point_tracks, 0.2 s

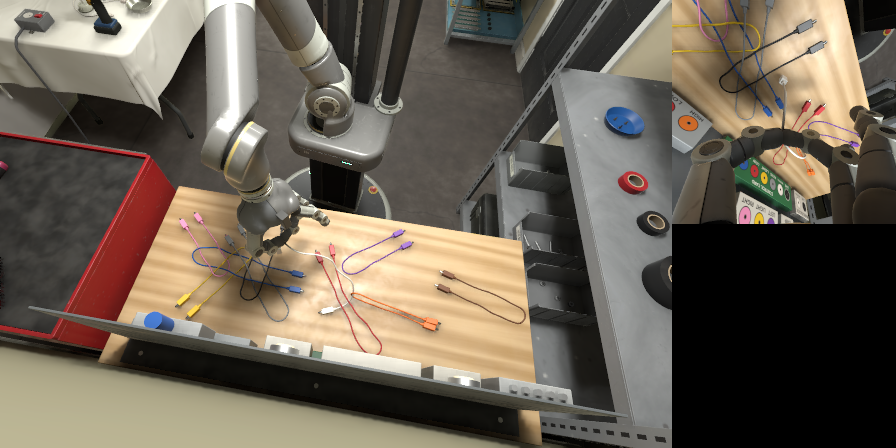R -113 35 719, 12 53 84, 70 -65 31, 0, tips 0 -12 158, 30 95 176, 0 5 161, -30 94 176. Base. Camera 1666, 3 -46 -89
0: (266.2, 207.3, 0.618)
1: (279.1, 242.2, 0.716)
2: (286.0, 236.0, 0.722)
3: (0.000, -0.012, 0.158)
4: (0.030, 0.095, 0.176)
5: (0.000, 0.005, 0.161)
6: (-0.030, 0.094, 0.176)
base: (0.000, 0.000, 0.000)

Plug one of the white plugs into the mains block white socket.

0: (278.1, 202.1, 0.597)
1: (289.3, 238.9, 0.694)
2: (296.6, 232.9, 0.700)
3: (0.000, 0.009, 0.141)
5: (0.000, -0.029, 0.130)
6: (-0.030, 0.095, 0.176)
